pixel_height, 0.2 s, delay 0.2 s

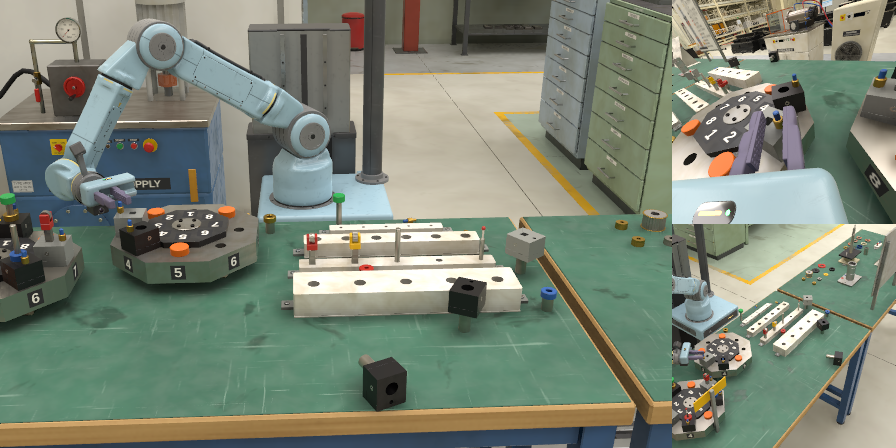R -425 529 1314, 66 -1 -76, -76 0 -66, 21. Base. Camera 655, 0 40 92, 100 0 0

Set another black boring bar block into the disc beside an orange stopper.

R134181175505497508540 B500500500
